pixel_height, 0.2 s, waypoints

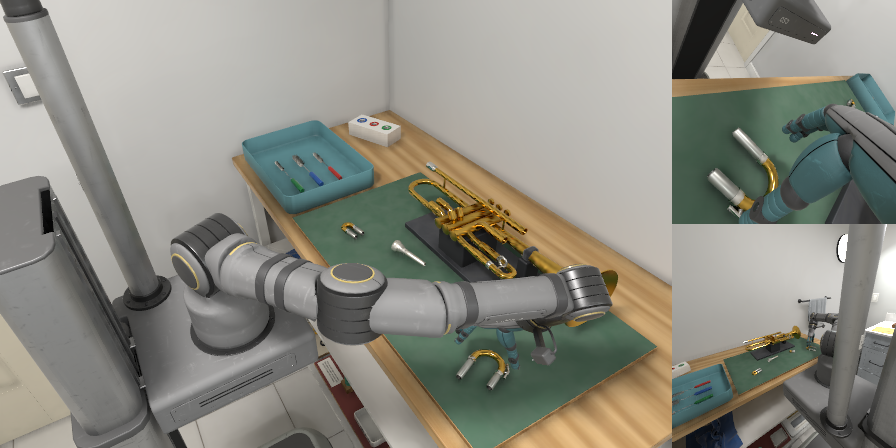R 202 685 528, 0 100 0, -78 -1 63, 81, tips 12 -10 103, 20 88 105, 6 88 105. Base. Camera 747, -5 60 80, 100 8 0

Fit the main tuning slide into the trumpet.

R484354053500501500492t500509501i500495501m500494500 B500500500
